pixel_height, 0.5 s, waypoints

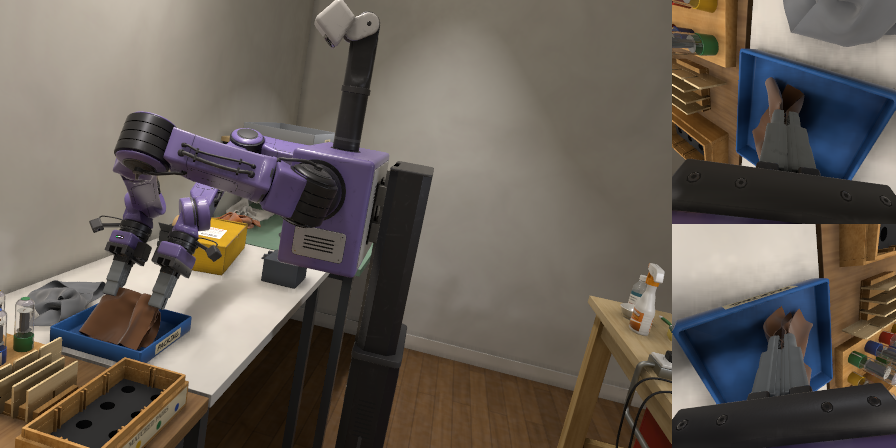R -305 468 1068, -15 85 -50, -20 -53 -83, 4. L -411 468 1093, -9 85 -52, 19 53 83, 4. Base. Camera 554, 4 22 98, 99 -17 0

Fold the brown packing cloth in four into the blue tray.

R161315046499500500501 L117303047500500500501 B500500500
